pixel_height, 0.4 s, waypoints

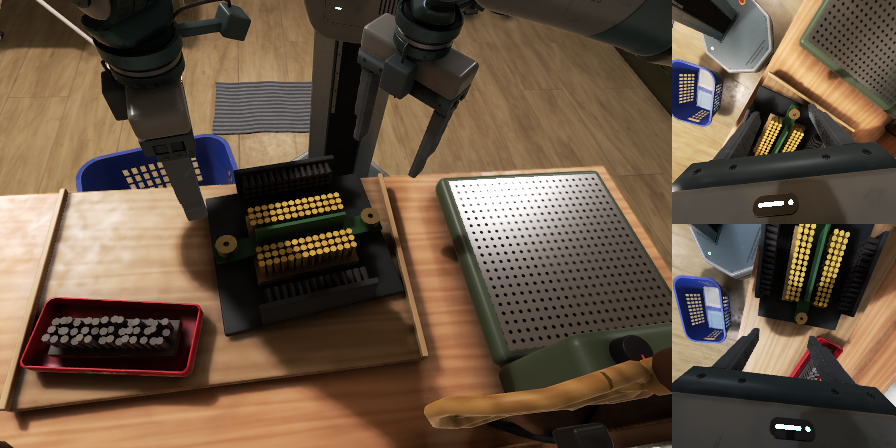R -150 409 311, 0 100 0, 32 0 -95, 90. L 117 410 390, 0 100 0, 76 0 -65, 90. Base. Camera 590, 8 85 53, 100 -10 0

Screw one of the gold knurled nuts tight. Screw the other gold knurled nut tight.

R188177183500500500500 L389146183500500500500 B500500500
